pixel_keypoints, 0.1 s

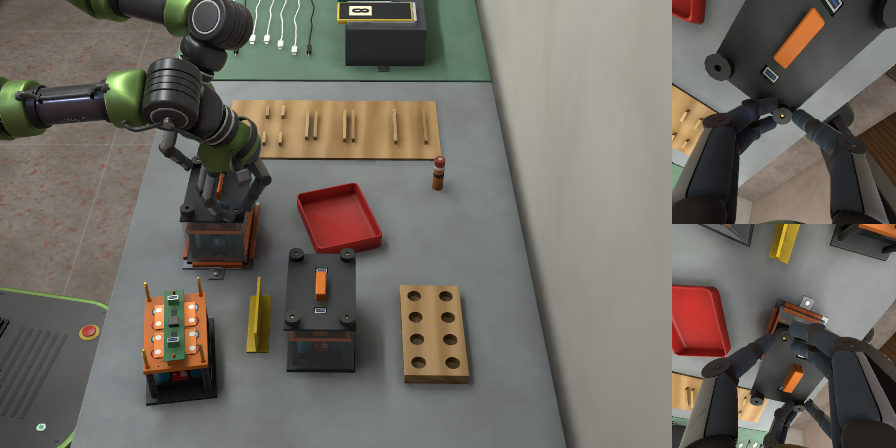R -152 -27 1315, -1 73 68, -90 29 -31, 15, tips 0 -18 145, 12 14 146, -12 14 146. L -225 -107 1405, 1 72 69, -81 41 -42, 15, tips 0 17 145, 12 -15 146, -12 -15 146. Base. Camera 1004, 0 -73 -69

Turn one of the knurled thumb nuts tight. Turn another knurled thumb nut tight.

R392378500407460506392484494t500497500i500504500m500504500 L352310499354412495366390504t500503500i500496500m500498500
